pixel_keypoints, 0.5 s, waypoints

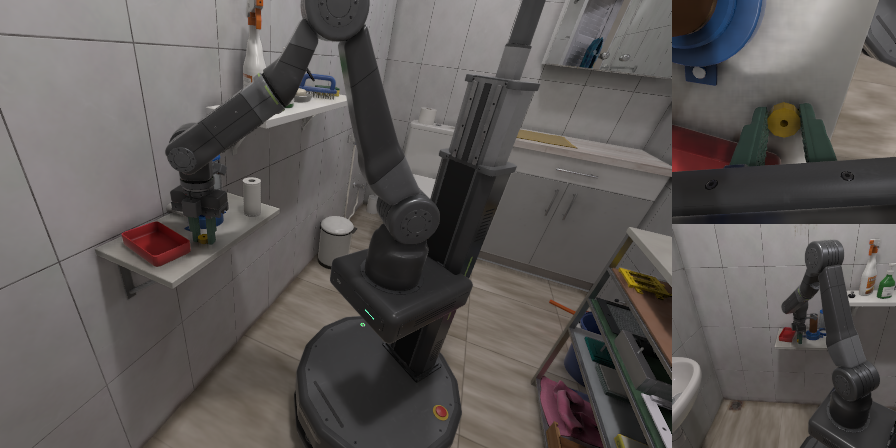R -314 31 756, -10 87 49, 98 16 -8, 26. Base. Camera 443, 11 -87 -49

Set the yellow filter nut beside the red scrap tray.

R363449501356515501380522500 B500500500
